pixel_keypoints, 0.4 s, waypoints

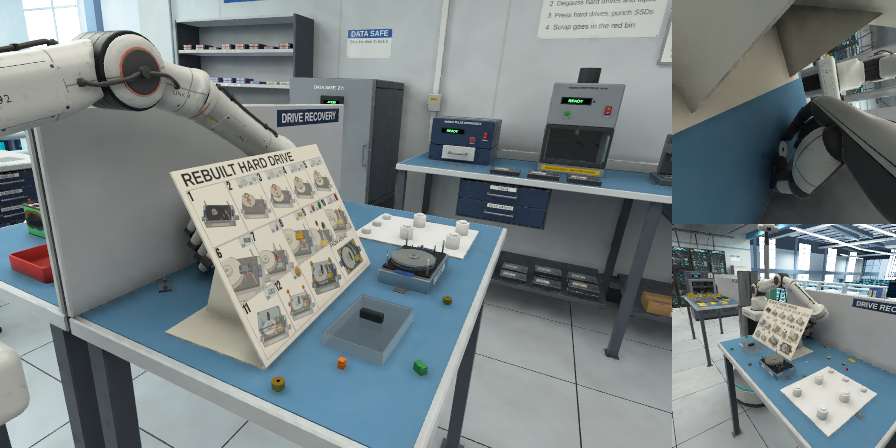R -281 92 883, -56 77 31, -12 29 -95, 20, tips 23 38 154, 24 96 156, 9 62 106, -14 57 94, -30 55 85. Base. Camera 369, 4 -95 -31

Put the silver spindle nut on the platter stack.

R399500500375558496369565505t501505500i501492500m500500500r500500500l500500500 B500500500
